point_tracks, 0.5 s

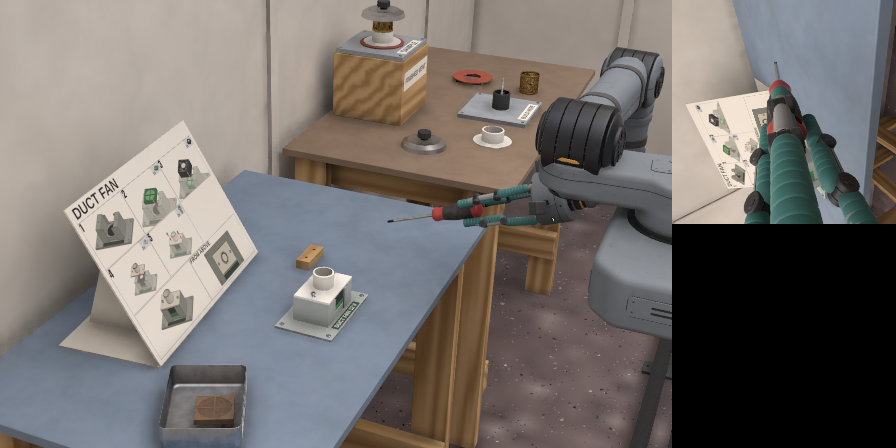R 259 -27 1963, -88 14 46, 46 55 70, 31. Base. Camera 1792, 2 -89 -45
0: (528.1, 199.8, 1.908)
1: (463.6, 201.8, 1.945)
2: (473.2, 216.5, 1.981)
base: (0.000, 0.000, 0.000)

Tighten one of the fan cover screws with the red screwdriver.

0: (492.4, 155.2, 1.830)
1: (438.6, 186.9, 1.885)
2: (443.1, 185.5, 1.902)
